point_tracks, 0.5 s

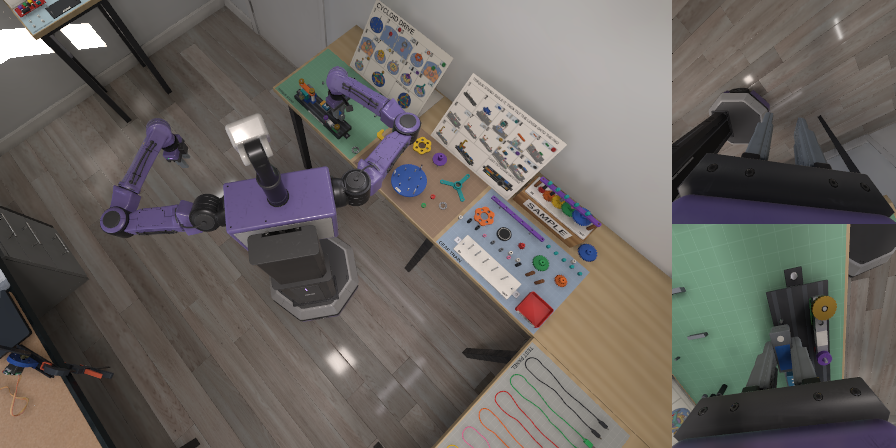R 11 -481 1546, 3 31 95, -74 64 -19, 23. L -608 -255 1437, 3 31 95, 2 -95 31, 31. Base. Camera 1374, -4 -31 -95
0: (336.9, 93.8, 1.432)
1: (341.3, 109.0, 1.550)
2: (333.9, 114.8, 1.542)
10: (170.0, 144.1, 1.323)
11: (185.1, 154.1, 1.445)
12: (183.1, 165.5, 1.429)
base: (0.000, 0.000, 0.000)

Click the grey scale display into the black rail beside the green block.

0: (337.6, 95.4, 1.433)
1: (341.2, 111.1, 1.550)
2: (335.3, 115.7, 1.544)
10: (170.0, 144.1, 1.324)
11: (185.1, 154.0, 1.446)
12: (183.0, 165.6, 1.429)
